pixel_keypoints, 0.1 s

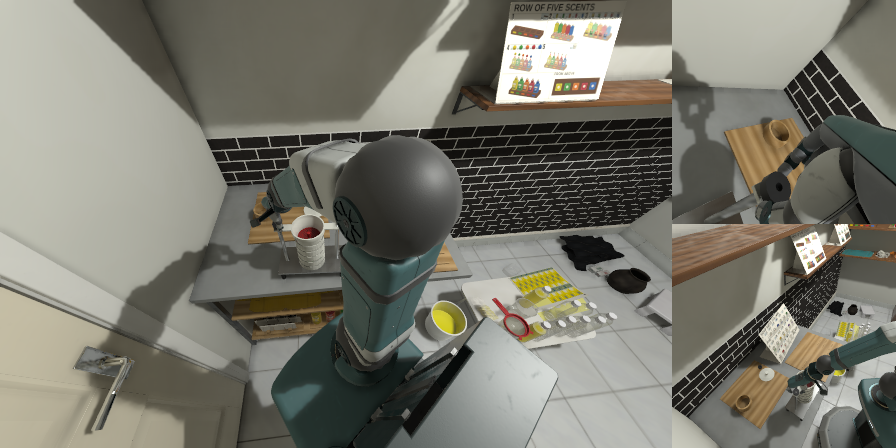R -188 -2 712, 0 66 75, -55 -63 55, 20, tips 16 22 124, 15 70 125, 7 45 69. Base. Head -39 49. Camera 1598, 0 -66 -75

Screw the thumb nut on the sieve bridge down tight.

R432455500442502504439493497t485502500i513498500m500500499
